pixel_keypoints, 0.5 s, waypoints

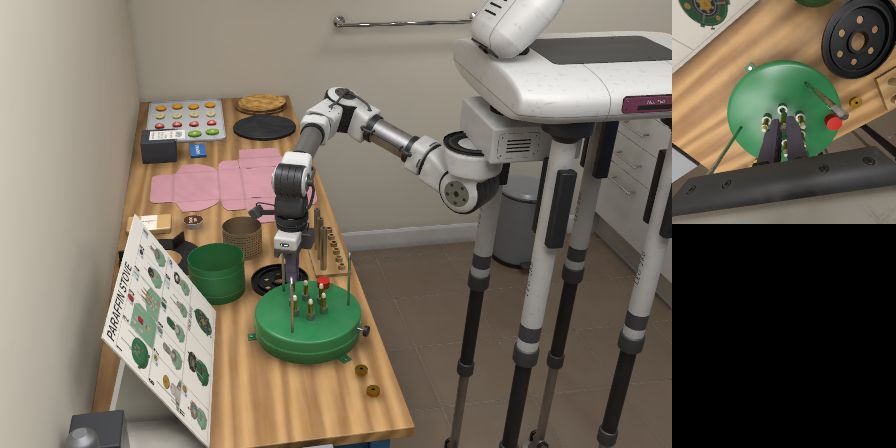R -93 109 1559, -1 88 48, 21 -47 86, 9. Base. Camera 1768, 1 -88 -48

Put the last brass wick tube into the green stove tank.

R455509503455586505457578500
